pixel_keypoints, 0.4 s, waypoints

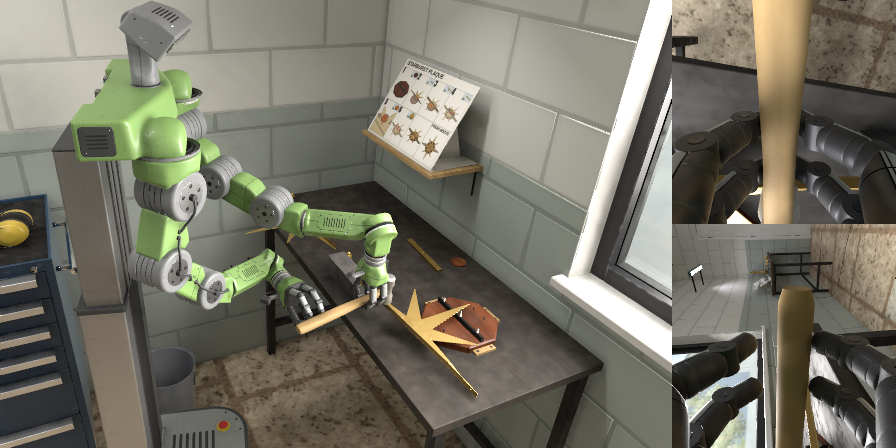R -60 250 1480, 56 51 -65, -10 82 56, 36, tips 18 -26 147, 18 27 146, -18 26 146, -18 -24 146. L 90 219 1574, -9 82 57, -57 -51 64, 0, tips 19 8 146, 18 -7 146, -18 -8 146, -18 7 146. Base. Camera 1864, 5 -88 -48

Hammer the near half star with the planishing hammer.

R455598500479624498477651501t500497500i500502500m500502500r500496500 L536565500t499500500i500501499m500500500r500501500 B500500500
